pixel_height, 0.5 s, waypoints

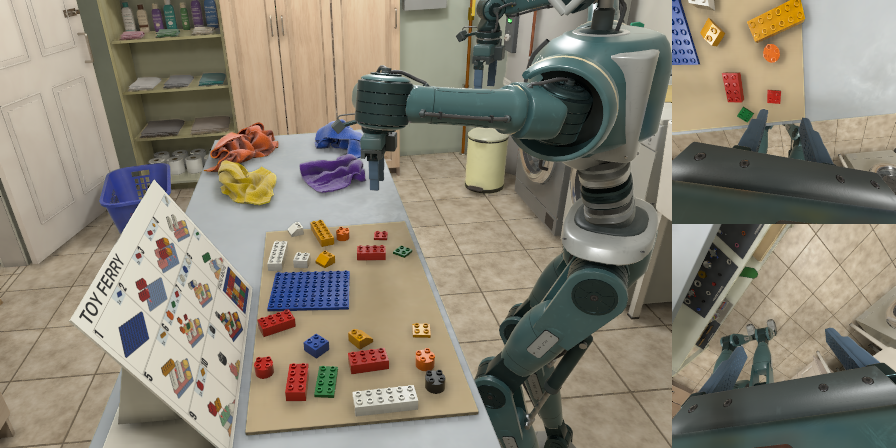R 404 395 1537, 0 100 0, 52 0 85, 110. L 68 497 1143, 0 100 0, 27 0 96, 45. Base. Camera 644, -3 47 88, 100 5 0

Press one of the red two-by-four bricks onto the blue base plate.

R484085249500500500500 L370235061500476500500 B500500500
